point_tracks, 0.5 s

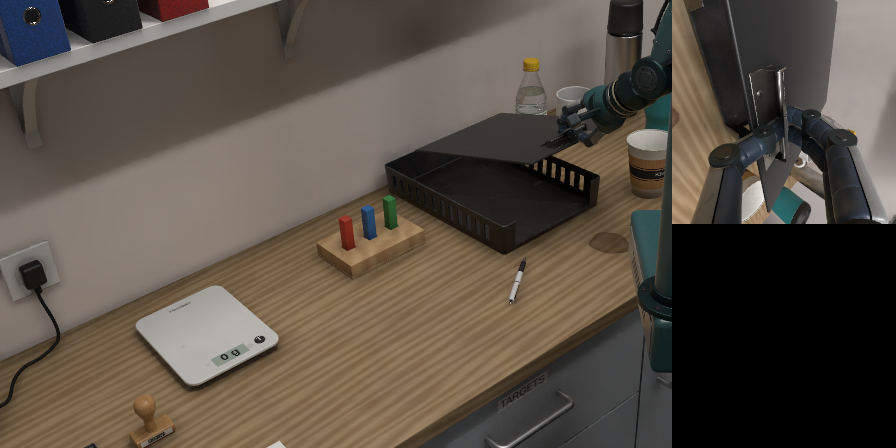R 399 -159 1527, -37 28 89, -45 -89 9, 0, tips 0 -3 120, 10 6 123, -10 6 123. Camera 1769, -11 -85 -51
0: (614.0, 101.7, 1.421)
1: (571.7, 134.9, 1.527)
2: (566.1, 124.7, 1.528)
3: (0.000, -0.003, 0.120)
4: (0.010, 0.006, 0.123)
5: (-0.010, 0.006, 0.123)

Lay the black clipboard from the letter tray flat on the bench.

0: (613.9, 101.2, 1.419)
1: (571.1, 133.6, 1.525)
2: (565.5, 123.3, 1.526)
3: (0.000, 0.021, 0.101)
4: (0.010, -0.019, 0.108)
5: (-0.010, -0.018, 0.108)
